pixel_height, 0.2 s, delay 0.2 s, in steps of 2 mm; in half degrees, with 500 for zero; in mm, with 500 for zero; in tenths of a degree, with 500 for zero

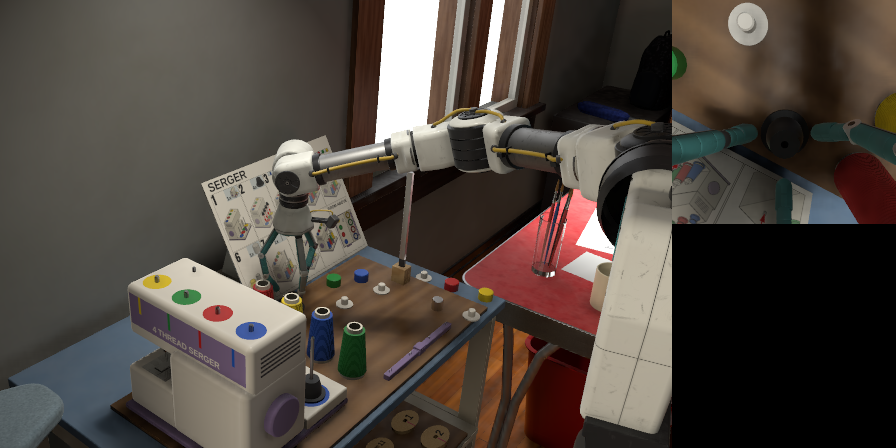R -59 830 1354, 0 100 0, -61 0 -79, 54, tips 0 -33 200, 29 17 199, -29 17 199. Base. Camera 1668, 2 44 90, 100 -4 0

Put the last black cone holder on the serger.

R291301402499499501473t500513500i489493500m511493500 B500500500
